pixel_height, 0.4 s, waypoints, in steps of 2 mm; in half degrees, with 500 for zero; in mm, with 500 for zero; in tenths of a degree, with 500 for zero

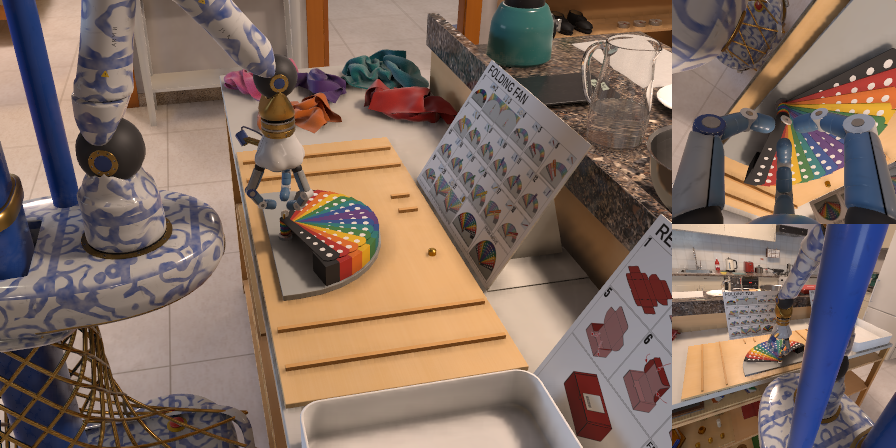R -110 683 1182, -1 100 0, 92 0 40, 24, tips 0 -20 133, 17 10 133, -17 10 132. Base. Camera 1573, -1 52 85, 100 2 0

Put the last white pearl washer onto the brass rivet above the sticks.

R282214435500500500501t500500500i500500500m500500500 B500500500
